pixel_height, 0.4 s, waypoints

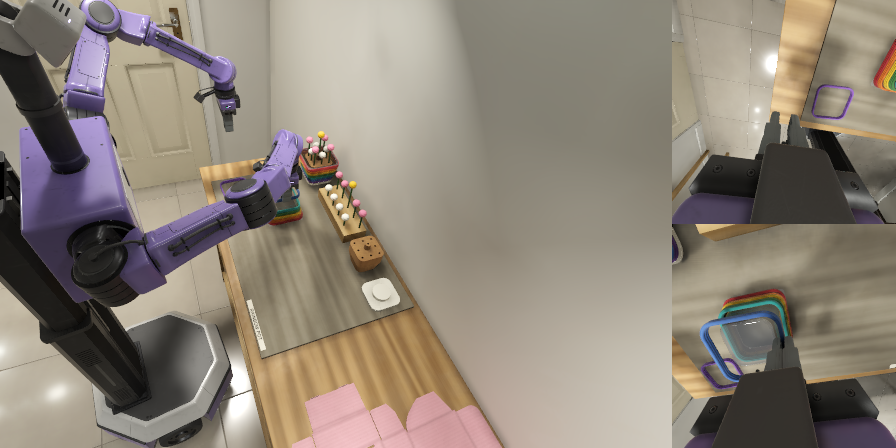R -61 863 883, 0 100 0, 38 0 -93, 4. L -293 799 1155, 0 100 0, 38 0 -92, 14. Base. Camera 989, 9 74 67, 99 -12 0

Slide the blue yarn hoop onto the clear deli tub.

R286200113500500500496 L228125191 B500500500
